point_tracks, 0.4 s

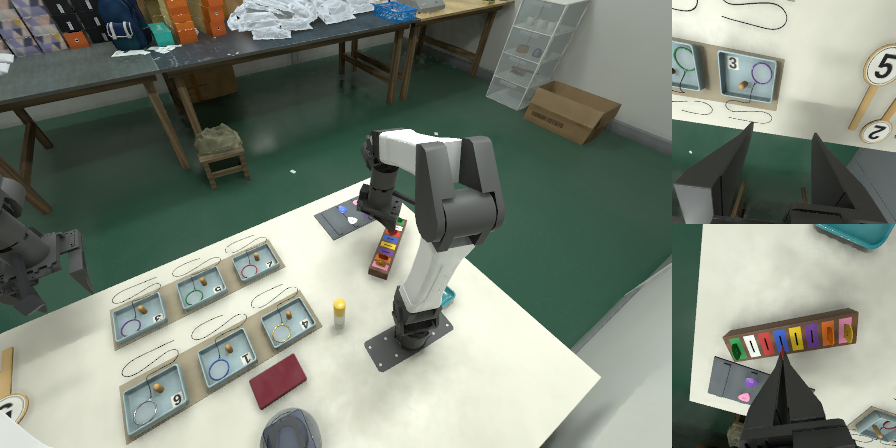R 146 13 760, 0 65 76, -39 70 -60, 0. L -520 143 568, -3 63 77, -86 38 -35, 75. Camera 644, 0 -68 -74
0: (399.3, 194.2, 0.668)
1: (392.7, 225.1, 0.766)
2: (390.5, 230.7, 0.753)
10: (14.9, 264.4, 0.475)
11: (35.4, 309.0, 0.552)
12: (93.4, 286.0, 0.584)

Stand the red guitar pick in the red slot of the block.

0: (401.2, 191.0, 0.698)
1: (395.1, 222.4, 0.793)
2: (393.1, 227.5, 0.781)
10: (15.0, 264.3, 0.475)
11: (35.5, 309.0, 0.552)
12: (93.4, 286.0, 0.584)
